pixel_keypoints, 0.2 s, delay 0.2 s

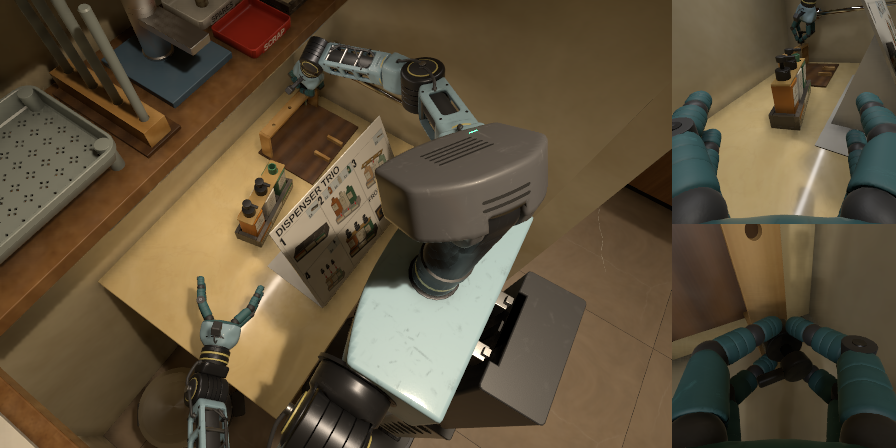R -94 -420 1269, -21 -1 98, -71 -69 -15, 2, tips 19 -9 129, 19 9 129, -19 11 130, -19 -14 131. L -239 148 959, 9 -86 51, 98 17 11, 112, tips 19 66 131, 19 -66 131, -19 -66 131, -19 66 131. Base. Camera 1099, 4 -44 -90

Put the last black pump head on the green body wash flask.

R473259443468276447465271447t499505498i500489495m500486494r500515494 L382675500423602500365589500 B500500500
